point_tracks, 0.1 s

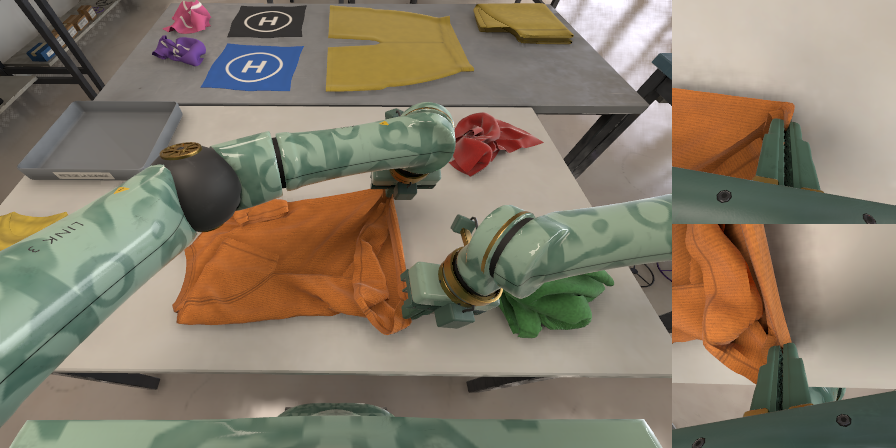R 119 136 456, -29 53 80, 96 16 24, 2. L 116 -68 593, -1 23 97, 100 -1 1, 3. Base. Head 0 56. Camera 513, 0 -56 -83
0: (459.0, 281.7, 0.360)
1: (404.6, 309.1, 0.453)
2: (417.0, 310.3, 0.459)
10: (406.3, 165.3, 0.476)
11: (397.4, 189.9, 0.593)
12: (386.0, 190.0, 0.593)
base: (0.000, 0.000, 0.000)
head: (-0.001, 0.978)

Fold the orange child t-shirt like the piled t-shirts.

0: (464.9, 286.5, 0.372)
1: (408.9, 312.1, 0.464)
2: (420.9, 313.3, 0.470)
10: (409.4, 171.9, 0.487)
11: (400.3, 193.4, 0.604)
12: (389.8, 193.5, 0.604)
head: (-0.001, 0.979)
